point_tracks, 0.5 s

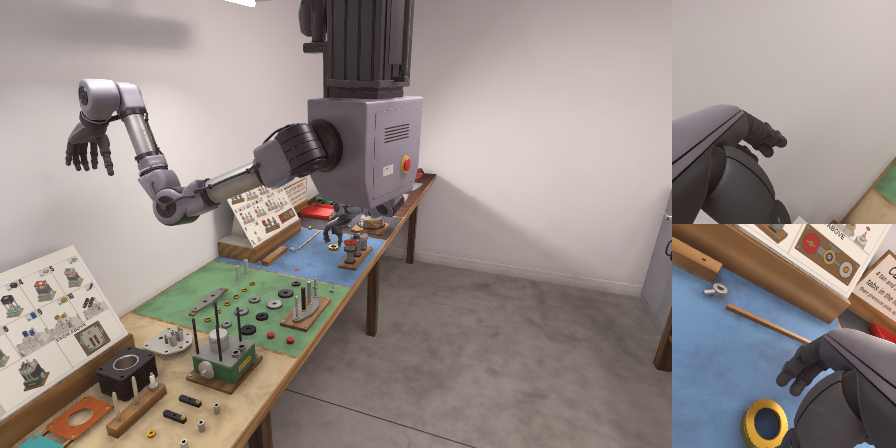R -13 85 1962, -1 94 35, -74 -24 63, 61, tips 15 9 125, 24 85 125, 5 84 125, -11 40 66, -27 37 59. L -646 -152 1122, 0 94 35, 80 21 -56, 96, tips 15 12 123, 26 -105 124, 5 -106 125, -16 -106 122, -40 -102 103. Base. Camera 1618, 0 -94 -35
0: (332.6, 217.1, 1.921)
1: (338.7, 243.0, 1.937)
2: (326.3, 238.5, 1.988)
3: (0.015, 0.009, 0.125)
4: (0.024, 0.085, 0.125)
5: (0.005, 0.084, 0.125)
6: (-0.011, 0.040, 0.066)
7: (-0.027, 0.037, 0.059)
10: (90.1, 122.7, 1.081)
11: (109.4, 170.5, 1.090)
12: (89.3, 164.8, 1.155)
13: (0.015, 0.012, 0.123)
14: (0.026, -0.105, 0.124)
15: (0.005, -0.106, 0.125)
16: (-0.016, -0.106, 0.122)
17: (-0.040, -0.102, 0.103)
base: (0.000, 0.000, 0.000)

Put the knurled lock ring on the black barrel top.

0: (332.5, 221.4, 1.929)
1: (338.7, 247.1, 1.945)
2: (326.3, 242.7, 1.995)
3: (0.015, 0.010, 0.124)
7: (-0.027, 0.037, 0.060)
10: (90.0, 122.7, 1.081)
11: (109.4, 170.5, 1.090)
12: (89.3, 164.8, 1.155)
